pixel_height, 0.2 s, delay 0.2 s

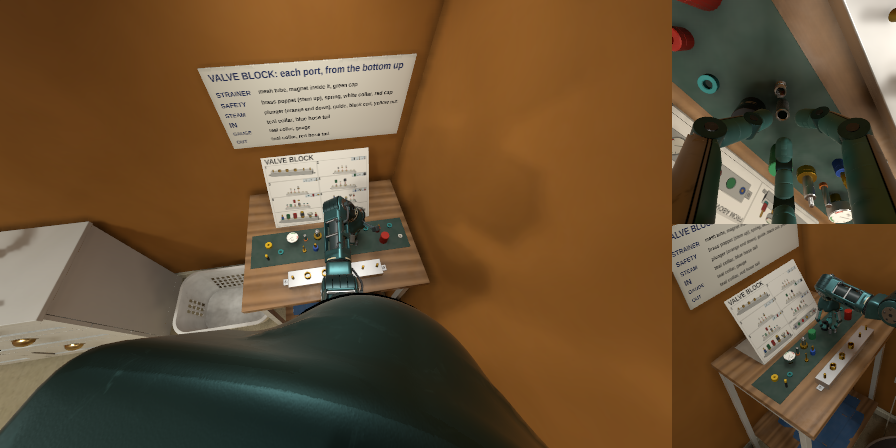R 58 784 452, 0 100 0, -85 0 -53, 27, tips 0 -22 152, 19 11 152, -19 11 152. Base. Head 20 57. Camera 844, 0 84 54, 100 0 0

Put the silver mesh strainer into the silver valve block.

R351234059500504500499t500500500i500500501m500500501 B500500500
